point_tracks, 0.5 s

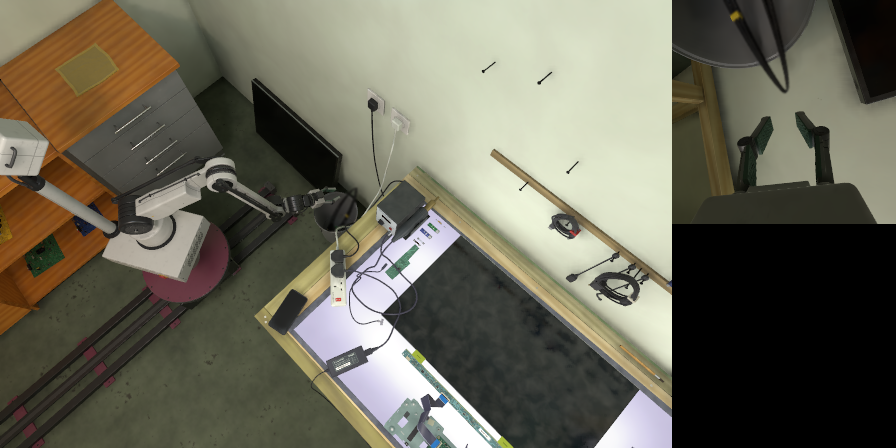R -4 -152 2109, 75 -22 62, -44 -87 22, 36. Base. Camera 2347, -6 -35 -93
0: (315.8, 197.4, 2.035)
1: (336.7, 197.8, 2.103)
2: (331.9, 188.4, 2.115)
base: (0.000, 0.000, 0.000)

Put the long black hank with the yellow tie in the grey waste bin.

0: (310.7, 193.7, 1.969)
1: (332.5, 194.2, 2.038)
2: (327.5, 184.4, 2.050)
